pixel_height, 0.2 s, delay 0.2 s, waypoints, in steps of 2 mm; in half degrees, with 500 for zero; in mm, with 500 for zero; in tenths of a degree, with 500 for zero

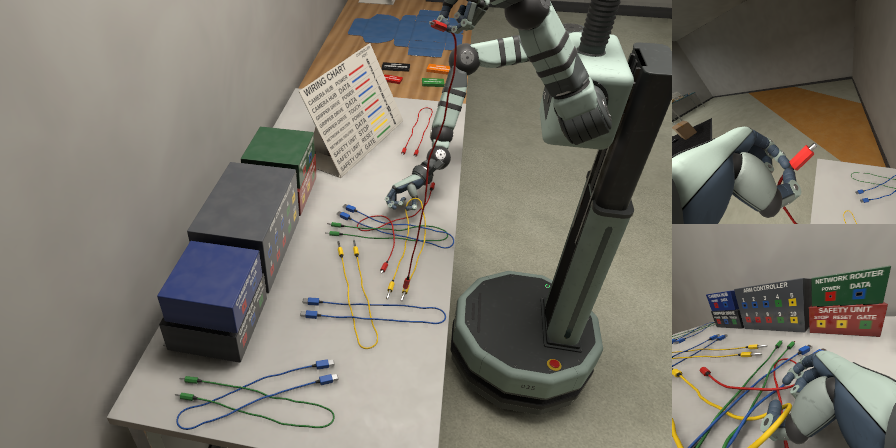R 175 1028 1267, -12 57 -82, -99 0 14, 14, tips 14 20 91, 14 58 92, 5 37 62, -8 34 56. L 191 392 977, -46 85 -26, -50 0 87, 0, tips 14 -30 91, 16 -43 92, 5 -37 53, -8 -36 47. Base. Camera 1867, -1 65 76, 100 1 0

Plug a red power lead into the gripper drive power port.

R400210420500500500501t500500500i500500500m500500501r500500499 L446032738499500500501t501495497i501505497m500500500r500500500 B500500500
